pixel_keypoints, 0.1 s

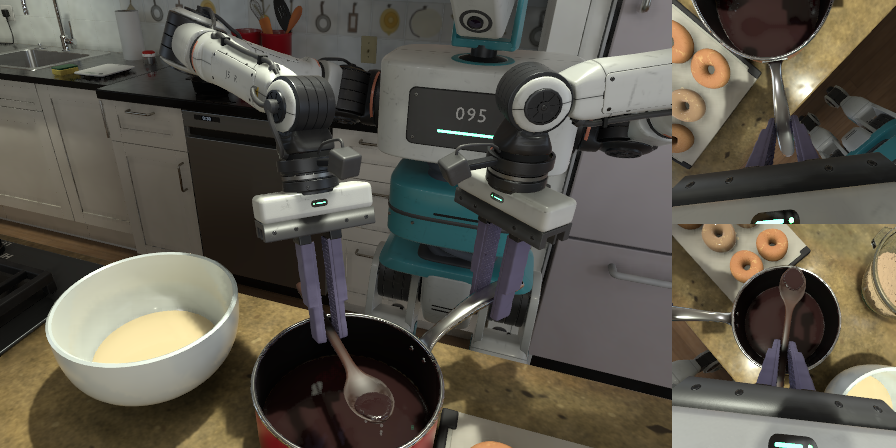R -8 123 572, 12 98 17, -93 17 -32, 15. L 196 97 615, -1 87 49, -50 -43 75, 26. Camera 496, 1 -87 -49

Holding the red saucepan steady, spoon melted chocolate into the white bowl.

R479505501499650497484656505 L669489499646606484658619516
